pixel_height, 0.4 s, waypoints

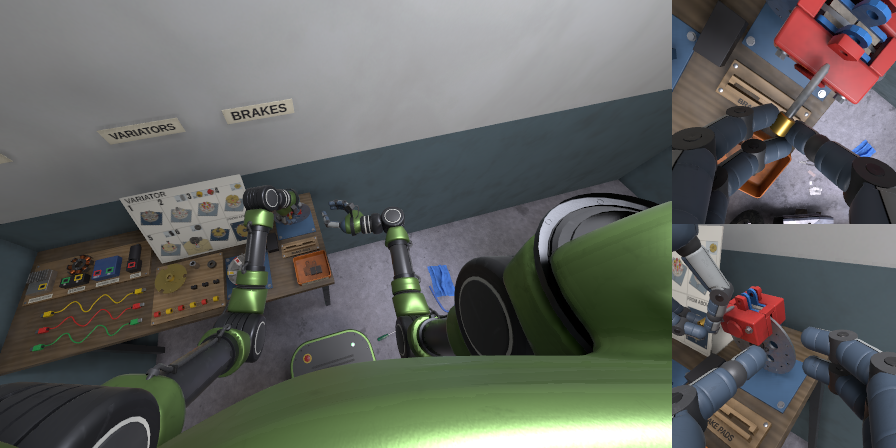R -25 725 474, -73 29 62, 65 -1 76, 25, tips 0 -22 145, 12 21 147, -12 21 146. L -164 754 460, -3 99 11, 69 -5 72, 0, tips 0 9 145, 12 -12 148, -12 -1 144. Base. Camera 952, 0 87 50, 100 0 0

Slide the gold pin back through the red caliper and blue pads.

R329210226499498501499t500499500i500500500m500501501 L292216196501500500500t500490495i500516492m500502499 B500500500
